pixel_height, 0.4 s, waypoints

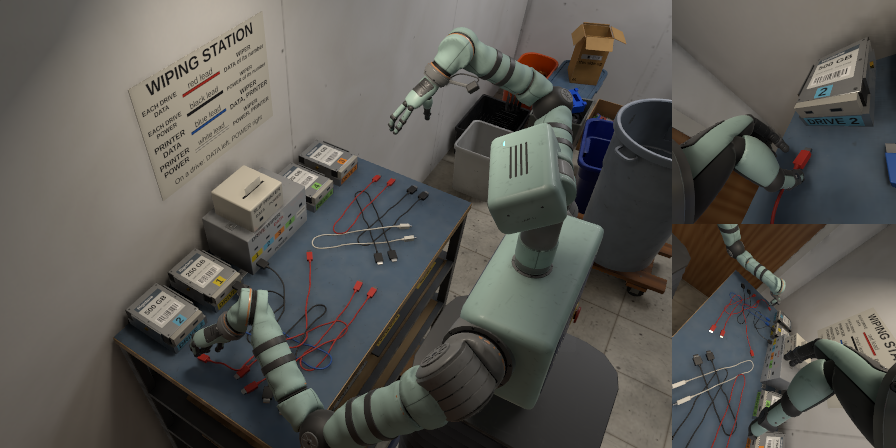R 181 769 1093, -9 98 15, -85 0 -53, 81, tips 13 -10 103, 18 89 104, 3 90 105. L -295 1087 659, -14 99 9, 94 10 33, 17, tips 12 -18 104, 13 -60 105, 6 -36 62. Base. Camera 1132, 0 71 70, 100 0 0

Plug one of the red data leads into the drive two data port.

R410122363500500500500t500500500 L215352049534465513499t500500500i500500500m500500500 B500500500
